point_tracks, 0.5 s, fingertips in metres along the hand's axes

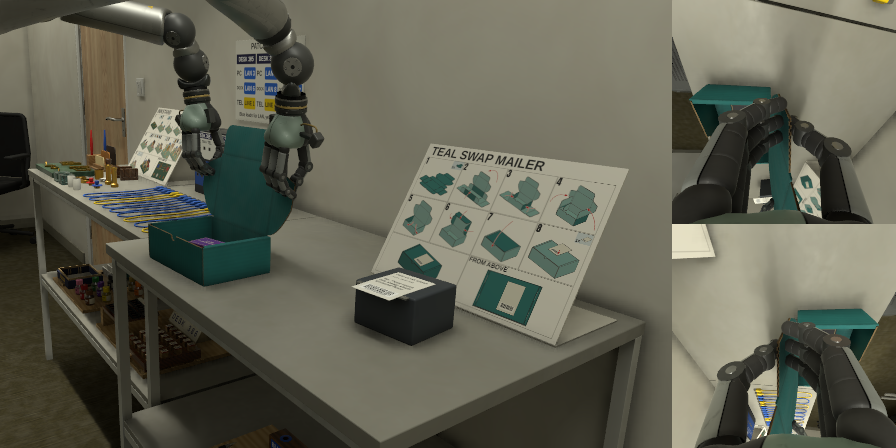R -92 -71 1123, -6 91 40, -74 22 -63, 0, tips 0 -9 145, 23 7 146, 0 7 147, -23 7 146. L -294 -130 1341, 13 97 19, 74 -22 64, 0, tips 0 9 144, 23 -6 146, 0 -7 146, -23 -6 146. Base. Camera 367, 4 -97 -22
0: (289.4, 125.5, 1.075)
1: (291.5, 185.4, 1.130)
2: (283.2, 187.3, 1.117)
3 thumb: (0.000, -0.009, 0.145)
4 index: (0.023, 0.007, 0.146)
5 middle: (0.000, 0.007, 0.147)
6 ring: (-0.023, 0.007, 0.146)
10: (199.0, 114.4, 1.318)
11: (211.7, 166.1, 1.348)
12: (204.1, 167.5, 1.335)
13 thumb: (0.000, 0.009, 0.144)
14 index: (0.023, -0.006, 0.146)
15 middle: (0.000, -0.007, 0.146)
16 ring: (-0.023, -0.006, 0.146)
base: (0.000, 0.000, 0.000)

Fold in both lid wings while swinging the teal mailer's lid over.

0: (281.6, 124.1, 1.074)
1: (286.0, 185.6, 1.121)
2: (276.3, 186.7, 1.112)
3 thumb: (0.000, 0.009, 0.135)
4 index: (0.023, -0.002, 0.142)
5 middle: (0.000, -0.004, 0.142)
6 ring: (-0.023, -0.004, 0.141)
10: (196.7, 113.3, 1.304)
11: (206.4, 165.8, 1.337)
12: (200.1, 167.1, 1.321)
13 thumb: (0.000, -0.010, 0.134)
14 index: (0.023, 0.003, 0.142)
15 middle: (0.000, 0.004, 0.142)
16 ring: (-0.023, 0.003, 0.142)
